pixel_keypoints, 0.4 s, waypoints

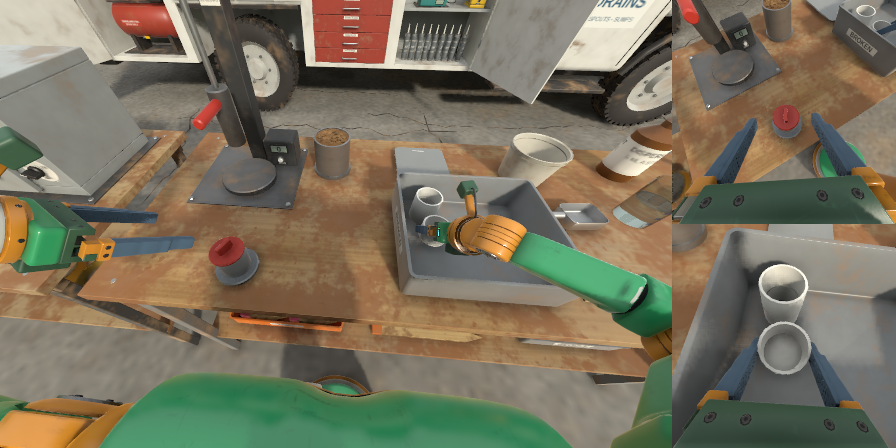R 243 14 549, 5 -3 100, 100 6 -5, 65. L -263 8 344, 33 2 94, 86 41 -31, 80. Camera 492, 0 -61 -79

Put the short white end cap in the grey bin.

R616523540580515531610517532 L208507500
